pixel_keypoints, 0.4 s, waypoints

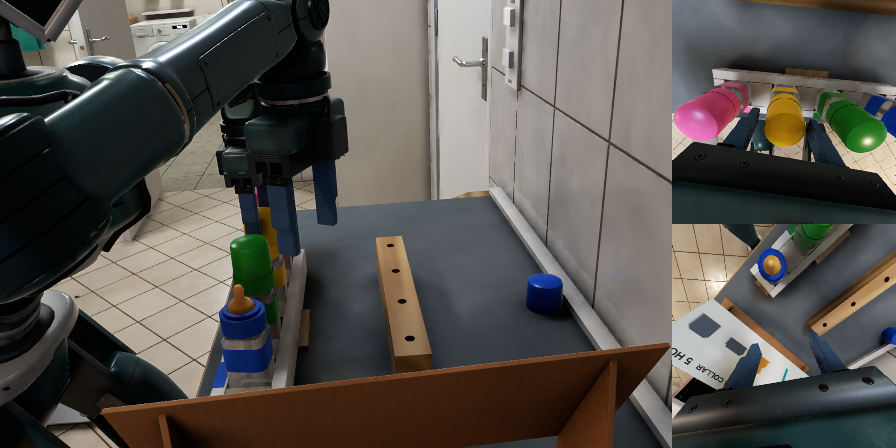R -28 3 618, 8 92 39, 46 -38 80, 66. L -109 -3 888, 9 92 39, -15 40 -91, 66. Base. Camera 509, -8 -92 -39

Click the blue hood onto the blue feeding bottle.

R459329500448531497493479503 L444347475452488471464454478 B500500500
